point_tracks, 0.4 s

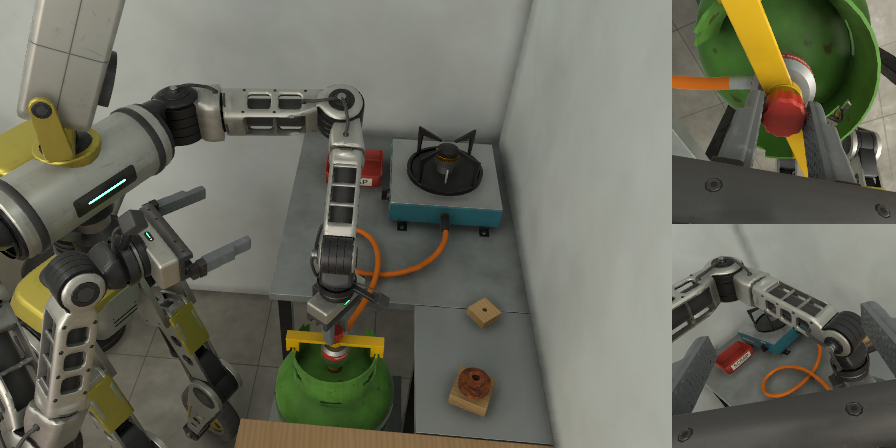R -168 -7 865, 76 -38 52, 63 60 -49, 110. L -1 205 1148, -2 73 68, -63 52 -57, 30. Base. Camera 1017, 1 -73 -68
0: (140.1, 251.8, 0.802)
1: (194.5, 191.8, 0.896)
2: (243.1, 246.2, 0.833)
10: (335.7, 289.3, 1.067)
11: (326.2, 338.9, 1.134)
12: (342.8, 322.4, 1.163)
base: (0.000, 0.000, 0.000)

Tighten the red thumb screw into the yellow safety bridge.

0: (140.3, 251.8, 0.802)
1: (194.7, 191.9, 0.897)
2: (243.3, 246.2, 0.833)
10: (336.1, 289.1, 1.067)
11: (322.9, 329.9, 1.149)
12: (347.2, 330.5, 1.149)
